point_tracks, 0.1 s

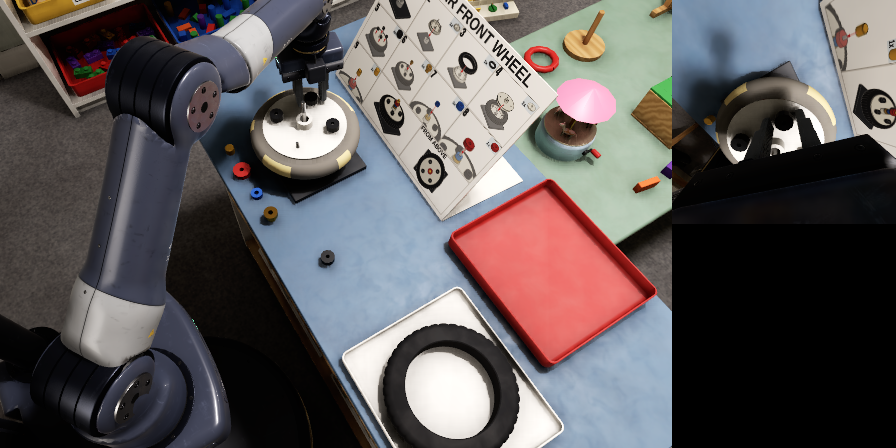R -47 -243 970, -1 48 88, 94 -29 17, 34. Base. Camera 843, 0 -47 -88
0: (307.8, 45.3, 0.865)
1: (296.4, 98.6, 0.965)
2: (323.6, 91.6, 0.974)
base: (0.000, 0.000, 0.000)

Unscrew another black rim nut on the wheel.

0: (307.8, 45.2, 0.865)
1: (304.5, 95.9, 0.968)
2: (315.4, 94.0, 0.971)
